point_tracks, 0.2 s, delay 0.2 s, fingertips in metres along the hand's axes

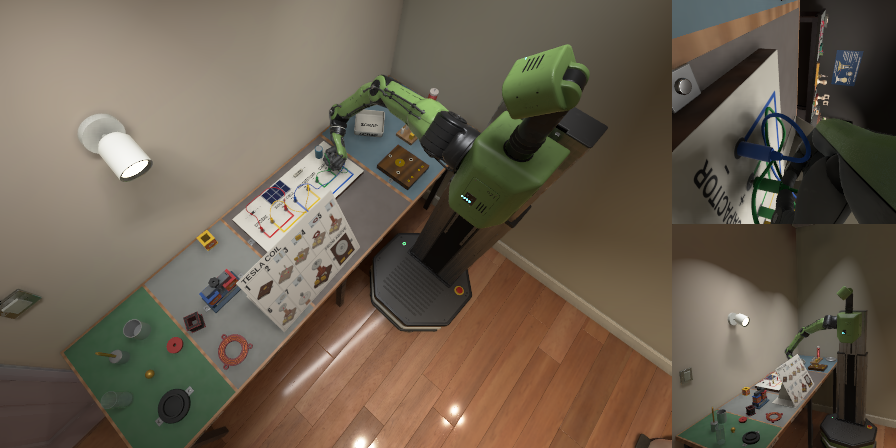R -36 -231 1423, -65 72 23, 65 69 -33, 0, tips 17 38 106, 19 52 107, 7 44 66, -10 41 58. Base. Camera 1238, 1 -44 -90
0: (345.2, 144.3, 1.395)
1: (324.6, 165.4, 1.427)
2: (327.7, 168.5, 1.420)
3 thumb: (0.017, 0.038, 0.106)
4 index: (0.019, 0.052, 0.107)
5 middle: (0.007, 0.044, 0.066)
6 ring: (-0.010, 0.041, 0.058)
base: (0.000, 0.000, 0.000)

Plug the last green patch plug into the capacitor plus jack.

0: (346.0, 145.3, 1.400)
1: (324.9, 165.5, 1.433)
2: (327.8, 168.7, 1.427)
3 thumb: (0.020, 0.056, 0.094)
4 index: (0.023, 0.035, 0.095)
5 middle: (0.007, 0.045, 0.063)
6 ring: (-0.010, 0.042, 0.056)
